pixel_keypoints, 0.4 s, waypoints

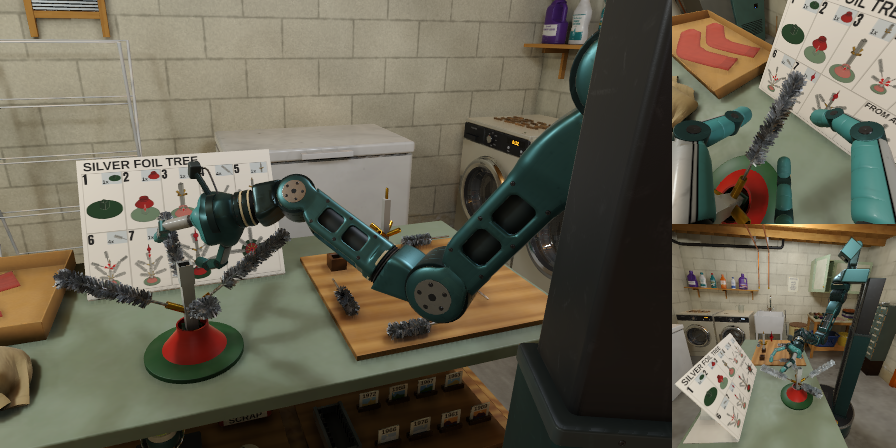R -270 27 874, -69 32 65, 71 9 70, 78, tips 0 -51 153, 38 22 152, -40 23 152. Base. Camera 526, 1 -93 -37

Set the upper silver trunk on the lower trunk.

R370402538323467534376468528t500502499i504502500m498501500 B500500500
